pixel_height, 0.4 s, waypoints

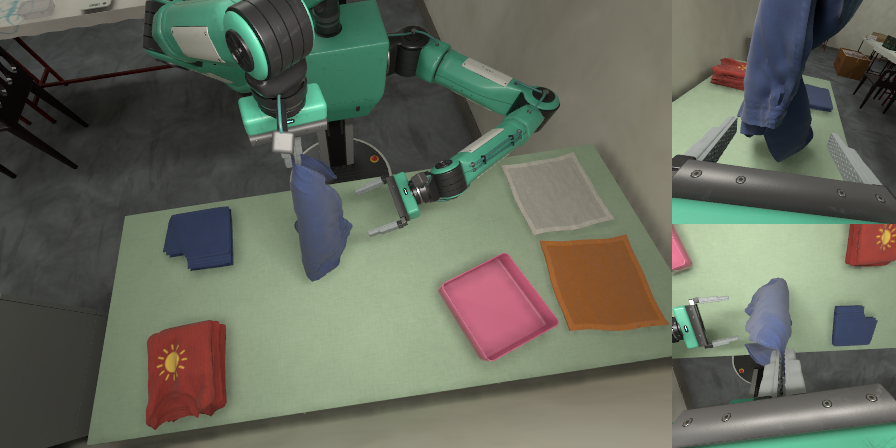R -100 410 305, -9 100 -3, -95 -9 -31, 4. L 33 685 337, -93 31 -22, -23 0 97, 110. Base. Camera 947, -6 91 40, 100 6 0

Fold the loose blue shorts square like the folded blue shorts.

R291157537500500500502 L366210262 B500500500
